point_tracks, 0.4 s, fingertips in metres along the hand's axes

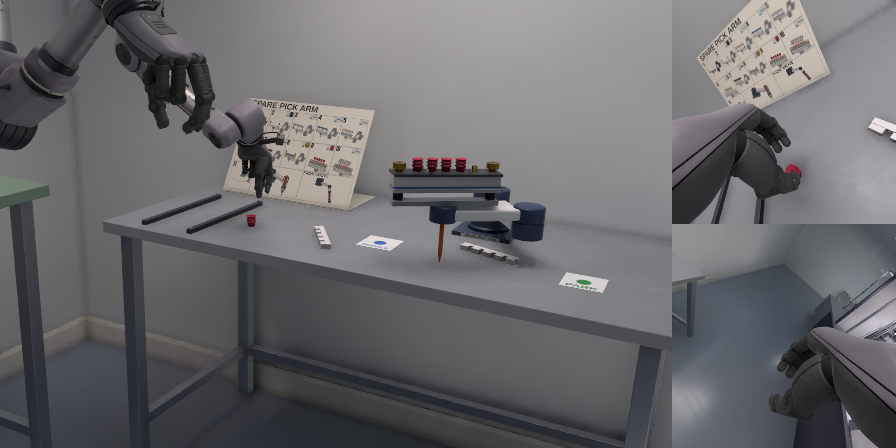R -204 -134 987, -3 96 28, 89 15 -44, 32, tips 15 23 124, 23 71 125, 5 71 125, -11 40 66, -27 37 59. L -186 -85 1919, -4 96 27, -14 27 -95, 37, tips 15 -21 124, 23 -73 125, 5 -73 125, -11 -40 66, -27 -38 60. Base. Camera 564, 3 -96 -28
0: (173.9, 22.9, 0.953)
1: (160.9, 117.1, 0.998)
2: (193.3, 121.0, 0.975)
3 thumb: (0.015, 0.023, 0.124)
4 index: (0.023, 0.071, 0.125)
5 middle: (0.005, 0.071, 0.125)
6 ring: (-0.011, 0.040, 0.066)
7 little: (-0.027, 0.037, 0.059)
10: (261.2, 141.7, 1.886)
11: (258.1, 191.8, 1.891)
12: (263.4, 186.6, 1.946)
13 thumb: (0.015, -0.021, 0.124)
14 index: (0.023, -0.073, 0.125)
15 middle: (0.005, -0.073, 0.125)
16 ring: (-0.011, -0.040, 0.066)
17 little: (-0.027, -0.038, 0.060)
base: (0.000, 0.000, 0.000)

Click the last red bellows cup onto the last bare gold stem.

0: (173.8, 22.9, 0.953)
1: (160.8, 117.1, 0.998)
2: (193.2, 121.0, 0.975)
4 index: (0.023, 0.070, 0.125)
6 ring: (-0.012, 0.040, 0.065)
7 little: (-0.027, 0.038, 0.059)
10: (250.9, 153.4, 1.907)
11: (248.0, 202.9, 1.912)
12: (253.2, 197.5, 1.967)
13 thumb: (0.015, -0.020, 0.124)
14 index: (0.022, -0.073, 0.125)
16 ring: (-0.012, -0.041, 0.065)
17 little: (-0.027, -0.038, 0.059)
